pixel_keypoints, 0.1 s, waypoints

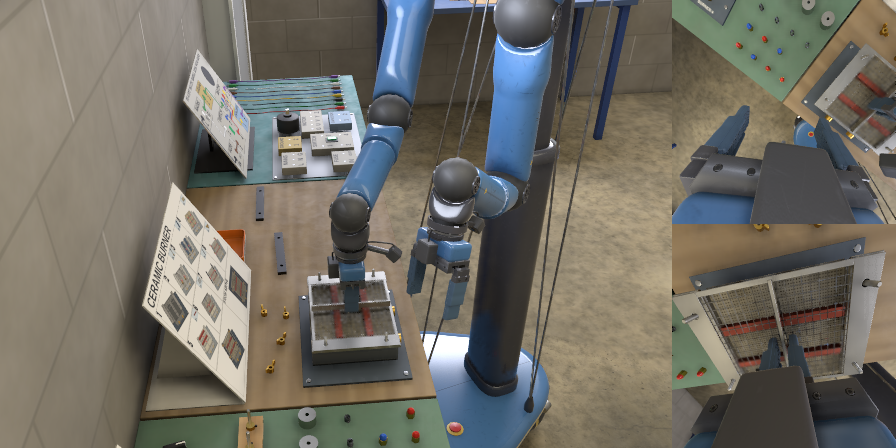R 31 164 1416, 2 83 55, -8 -55 83, 15. L 172 135 1211, -13 94 33, -51 -35 78, 94. Base. Camera 1841, -2 -83 -56

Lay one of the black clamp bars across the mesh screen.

R509518490510603483507576497 L610518500577591499618632500 B500500500
